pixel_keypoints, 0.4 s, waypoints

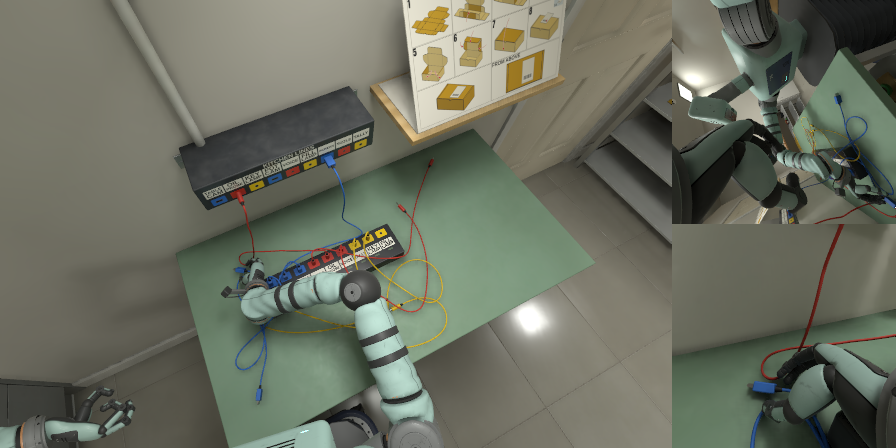R -278 146 1037, -61 12 79, 38 -82 42, 34, tips 13 16 104, 18 62 105, 3 63 105. L -421 335 666, 37 -48 80, -91 -35 21, 21, tips 14 -16 90, 14 -62 91, 5 -37 63. Base. Camera 1806, -3 -47 -88

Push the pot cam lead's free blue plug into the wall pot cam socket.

R422565508401579506411553509t500500500i500500500m500500500 L226844501281745500295757501t500501500i500500500m500500500 B500500500
